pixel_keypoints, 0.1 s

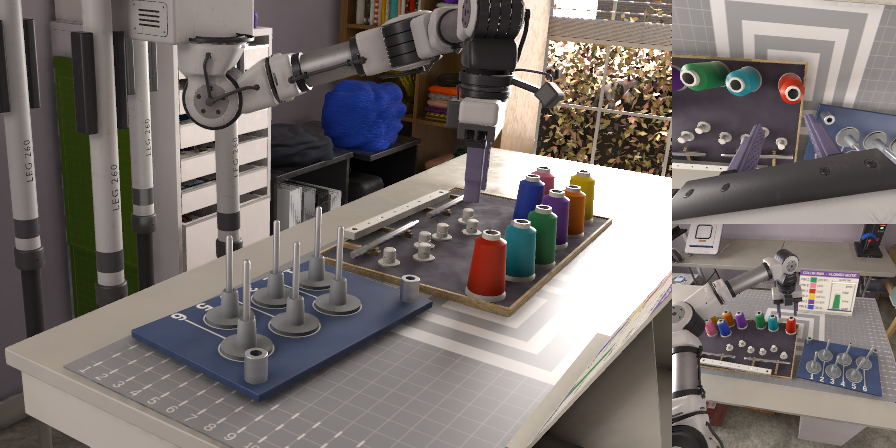R 186 -50 1055, -4 95 31, -30 29 -91, 57. Base. Camera 436, 4 -95 -32

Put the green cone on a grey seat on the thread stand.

R674311534666431532662451534 B500500500
